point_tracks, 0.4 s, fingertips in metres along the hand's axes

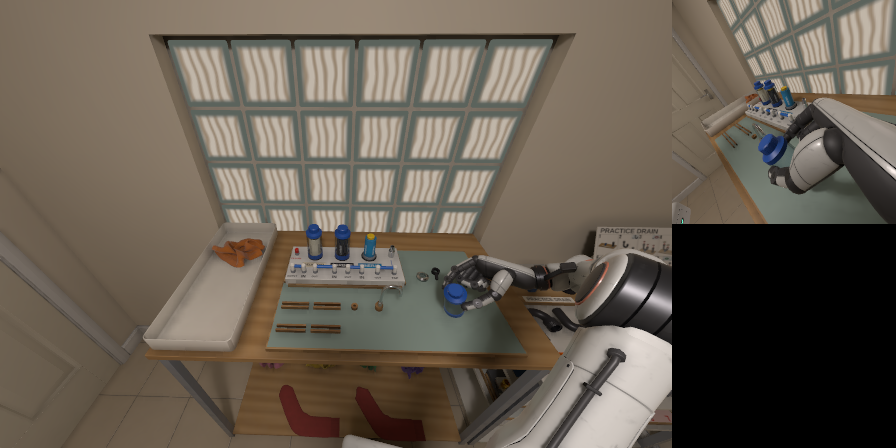R 349 203 678, -77 63 6, -41 -57 71, 31, tips 21 31 177, 21 103 178, 9 64 89, -14 60 80, -31 59 73. Base. Camera 697, 0 -81 -58
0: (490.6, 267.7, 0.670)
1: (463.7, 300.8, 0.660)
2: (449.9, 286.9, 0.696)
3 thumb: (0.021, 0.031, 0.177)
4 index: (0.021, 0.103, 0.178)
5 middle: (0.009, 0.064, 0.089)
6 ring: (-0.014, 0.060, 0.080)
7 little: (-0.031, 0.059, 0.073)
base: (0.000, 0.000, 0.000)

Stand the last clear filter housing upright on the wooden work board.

0: (496.9, 283.0, 0.664)
1: (462.0, 305.3, 0.650)
2: (453.7, 294.7, 0.678)
3 thumb: (0.023, 0.051, 0.173)
4 index: (0.023, 0.083, 0.174)
7 little: (-0.030, 0.059, 0.073)
